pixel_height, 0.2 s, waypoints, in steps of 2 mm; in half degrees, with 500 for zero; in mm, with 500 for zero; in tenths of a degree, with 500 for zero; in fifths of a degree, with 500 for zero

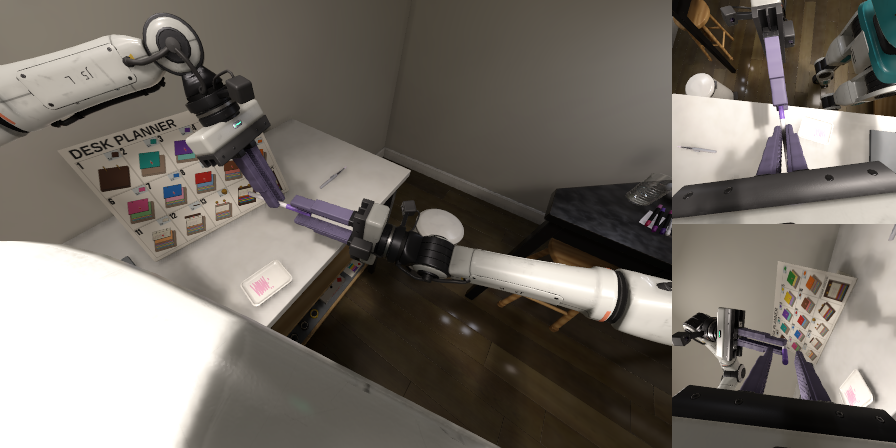R -71 345 306, -91 0 41, 0 100 0, 40. L -124 335 331, 33 93 -14, -40 0 -92, 8. Base. Head 24 52. Camera 1345, 0 78 62, 100 0 0

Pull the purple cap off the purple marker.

R300210499500499500460 L273197505500499500492 B500500500 E499497
